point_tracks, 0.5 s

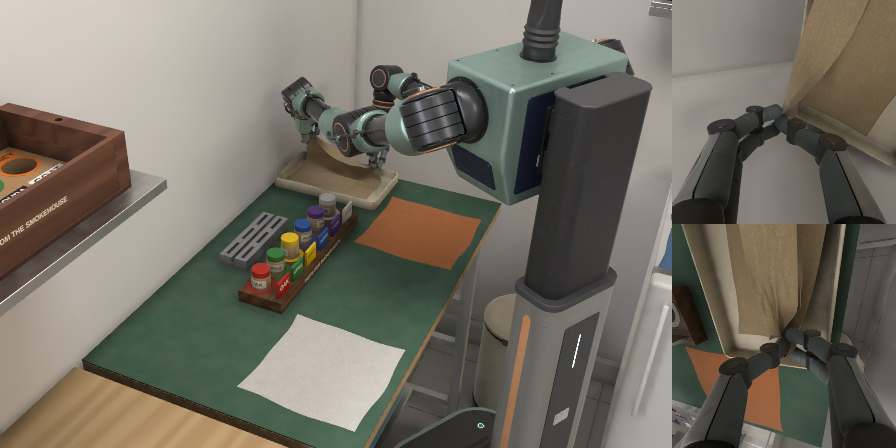R 103 -164 2190, -14 94 31, 40 -23 89, 0, tips 0 -1 144, 12 10 146, -12 12 144. L -67 -250 2227, 10 31 95, -30 92 -26, 0, tips 0 -1 143, 12 -10 145, -12 -11 145. Base. Camera 1106, 2 -84 -54
0: (379.7, 119.8, 2.153)
1: (371.6, 163.5, 2.181)
2: (374.2, 162.3, 2.198)
3: (0.000, -0.001, 0.144)
4: (0.012, 0.010, 0.146)
5: (-0.012, 0.012, 0.144)
10: (304.8, 114.2, 2.114)
11: (309.7, 136.2, 2.225)
12: (311.9, 129.8, 2.230)
13: (0.000, -0.001, 0.143)
14: (0.012, -0.010, 0.145)
15: (-0.012, -0.011, 0.145)
base: (0.000, 0.000, 0.000)

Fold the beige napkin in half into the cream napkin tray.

0: (378.1, 122.3, 2.147)
1: (368.7, 166.3, 2.167)
2: (371.3, 165.7, 2.185)
3: (0.000, 0.016, 0.134)
4: (0.012, -0.006, 0.139)
5: (-0.012, 0.003, 0.141)
10: (300.5, 120.6, 2.107)
11: (305.4, 145.3, 2.214)
12: (307.8, 139.2, 2.221)
13: (0.000, -0.016, 0.134)
14: (0.012, 0.001, 0.140)
15: (-0.012, 0.003, 0.139)
